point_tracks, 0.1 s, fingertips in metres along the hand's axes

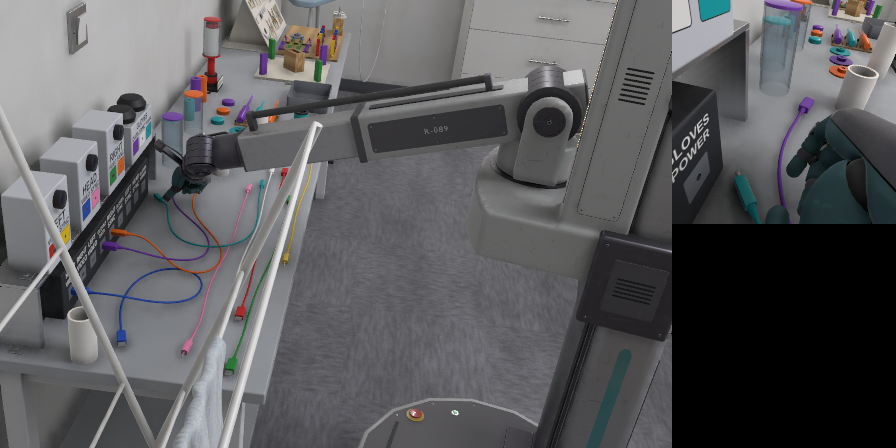R -385 -72 1818, -57 66 48, 19 -46 86, 12, tips 17 26 104, 17 69 105, 6 36 87, -8 32 78, -18 32 70. Base. Camera 874, 10 -87 -48
0: (195.3, 156.3, 1.760)
1: (167.9, 195.3, 1.804)
2: (173.0, 189.5, 1.831)
3 thumb: (0.017, 0.026, 0.104)
4 index: (0.017, 0.069, 0.105)
5 middle: (0.006, 0.036, 0.087)
6 ring: (-0.008, 0.032, 0.078)
7 little: (-0.018, 0.032, 0.070)
base: (0.000, 0.000, 0.000)

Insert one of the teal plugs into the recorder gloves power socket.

0: (193.4, 156.6, 1.761)
1: (166.1, 195.5, 1.805)
2: (171.3, 189.7, 1.833)
4 index: (0.017, 0.070, 0.105)
